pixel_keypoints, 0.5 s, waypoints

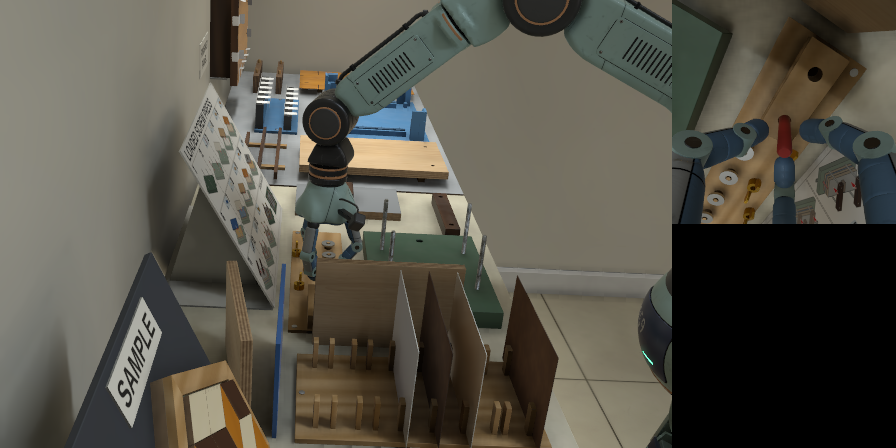R -22 70 1364, -6 92 40, -100 -4 -5, 29, tips 0 -23 147, 20 12 146, -20 12 147. Base. Camera 671, 7 -92 -40

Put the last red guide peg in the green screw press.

R490461500499564500472563501t500506500i496497500m505497500
